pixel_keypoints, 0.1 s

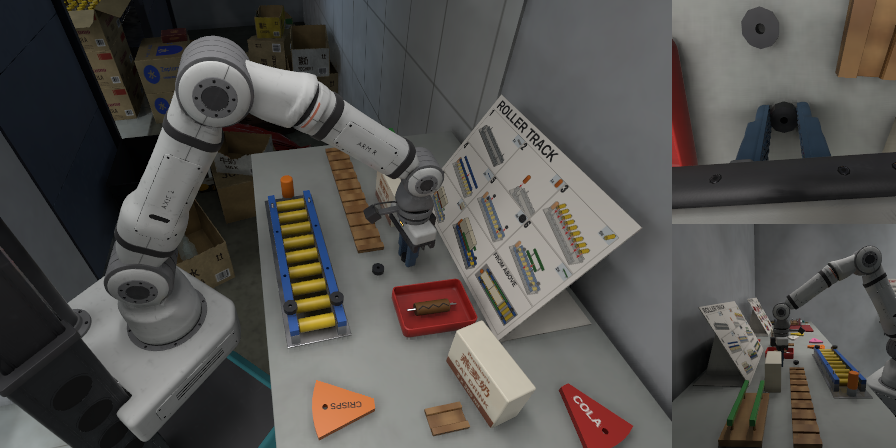R 154 69 892, 2 72 69, -34 -65 68, 23. Base. Camera 683, -1 -72 -69

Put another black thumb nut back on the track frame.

R577480492574549496566534489 B500500500
